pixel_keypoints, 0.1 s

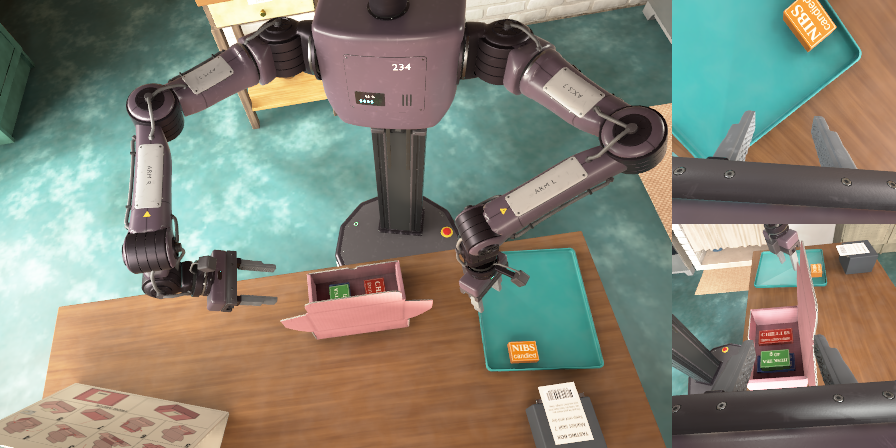R -134 122 990, 90 12 41, 10 87 -48, 59. L 349 166 1123, 32 61 73, -68 68 -28, 58. Base. Camera 1207, -12 -47 -88

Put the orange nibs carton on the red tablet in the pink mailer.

R374581500 L655591486654649486667606492 B500500500
